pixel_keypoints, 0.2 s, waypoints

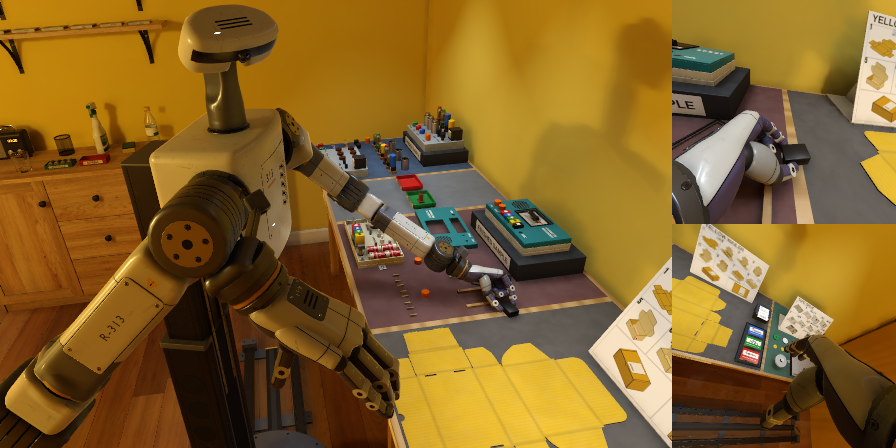R -5 169 523, 5 88 48, 99 3 -16, 96, tips 15 -12 123, 21 106 124, 4 106 125, -13 107 122, -28 104 102. L 471 222 1368, 41 88 -26, -90 34 -27, 16, tips 16 -25 125, 15 -68 126, 7 -43 74, -10 -40 66, -22 -39 60. Base. Camera 891, -5 -88 -48

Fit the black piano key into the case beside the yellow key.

R489600501 L647561500664620502671616499t499493498i501508498m500500499r500500499l501500499 B500500500
